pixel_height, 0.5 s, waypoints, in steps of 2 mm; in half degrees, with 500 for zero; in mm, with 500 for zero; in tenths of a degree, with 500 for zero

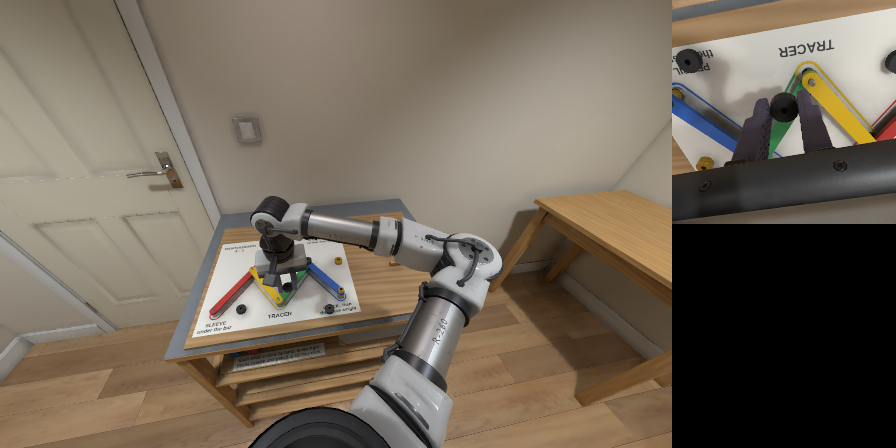R -126 487 358, 0 100 0, -97 0 -23, 25. Base. Camera 1379, 0 62 79, 100 0 0

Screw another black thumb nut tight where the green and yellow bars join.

R277292435500481501494 B500500500
